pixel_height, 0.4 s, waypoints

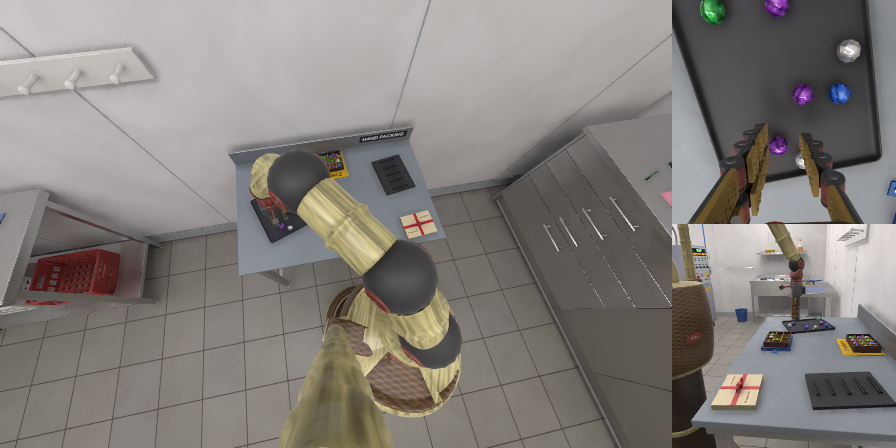R -245 942 387, 1 100 -1, 94 0 35, 34. Base. Camera 998, 0 93 36, 100 0 0

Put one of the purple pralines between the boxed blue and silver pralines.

R279220058500496500500 B500500500
